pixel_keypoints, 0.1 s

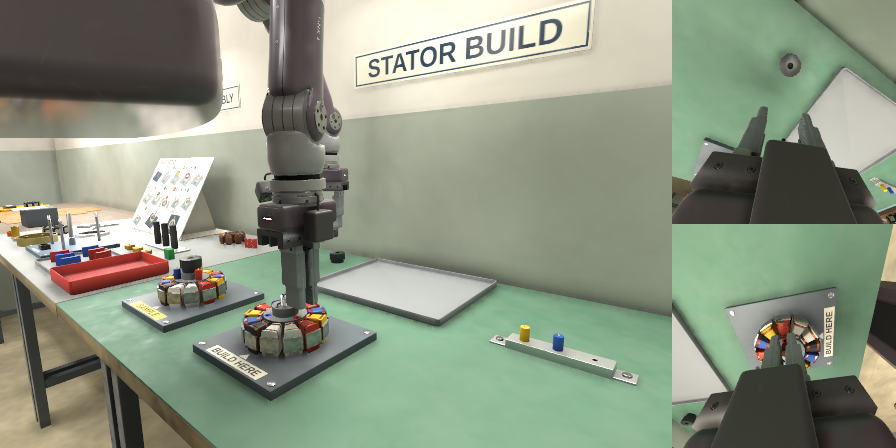R -44 93 515, 2 99 17, -67 14 -73, 11. L -22 -4 912, 2 99 16, 92 4 -38, 46. Base. Camera 259, -2 -99 -17

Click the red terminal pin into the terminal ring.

R462476502471608495460614510 L488417500 B500500500
